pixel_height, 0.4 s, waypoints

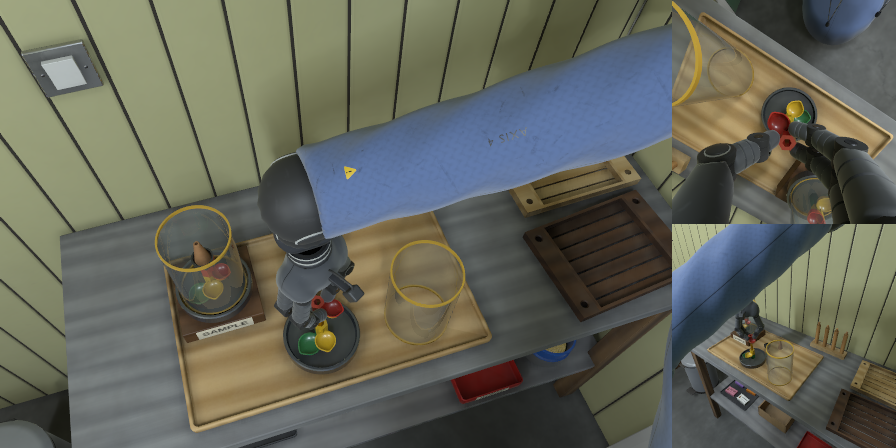R -34 817 370, 4 100 5, -70 6 -71, 11, tips 0 -17 177, 15 15 178, -15 18 179. Base. Camera 982, -1 85 53, 100 1 0

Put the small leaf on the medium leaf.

R319302156499500500489t500506498i500498499m500491497 B500500500
